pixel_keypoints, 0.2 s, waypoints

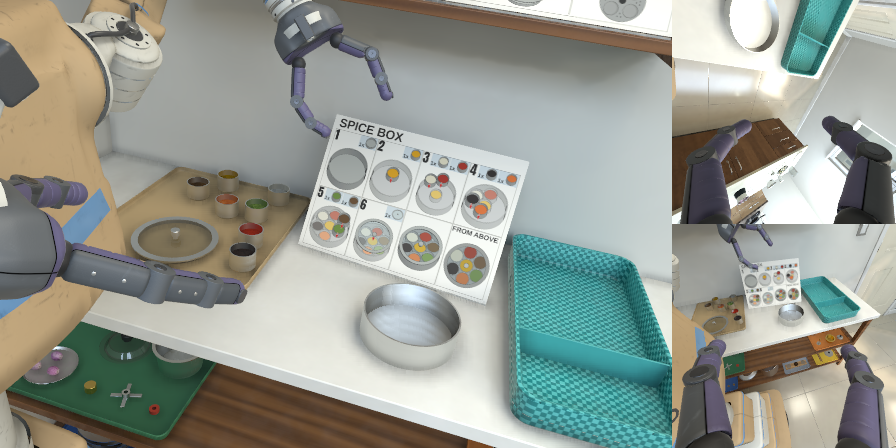R -128 10 360, 38 7 92, 82 43 -37, 126, tips 0 -74 146, 0 74 147. L 20 -155 744, 51 85 12, 86 -50 -9, 80, tips 0 52 146, 0 -45 147. Base. Camera 659, 12 -86 -50

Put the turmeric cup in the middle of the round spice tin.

R130503501234453500388598500 L469210499539307529487350468t500492500i500502500 B500500500
